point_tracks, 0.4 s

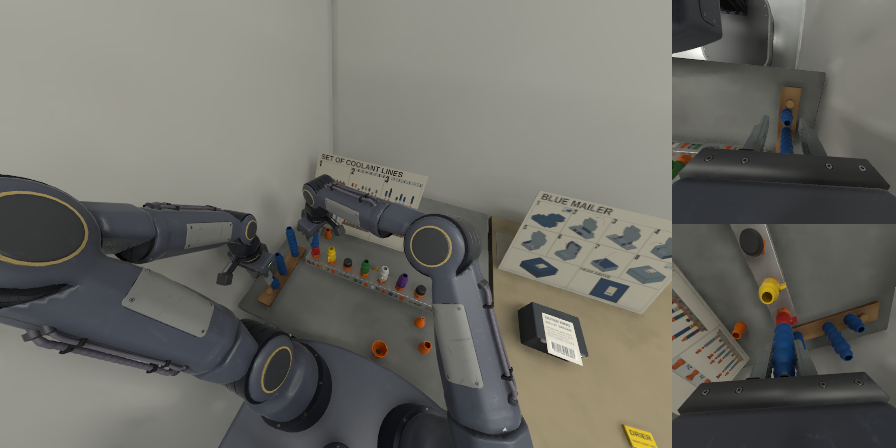R -75 39 742, -16 54 83, -62 59 -51, 29. L -216 154 651, 0 66 75, -92 -30 26, 42. Base. Camera 743, 0 -66 -75
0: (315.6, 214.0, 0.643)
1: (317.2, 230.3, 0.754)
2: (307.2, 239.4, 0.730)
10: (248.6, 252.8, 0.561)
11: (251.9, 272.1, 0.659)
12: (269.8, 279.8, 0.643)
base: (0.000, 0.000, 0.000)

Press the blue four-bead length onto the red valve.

0: (315.5, 215.7, 0.649)
1: (318.9, 230.5, 0.764)
2: (305.8, 242.5, 0.731)
10: (248.6, 252.4, 0.562)
11: (251.9, 271.7, 0.660)
12: (269.7, 279.4, 0.643)
base: (0.000, 0.000, 0.001)
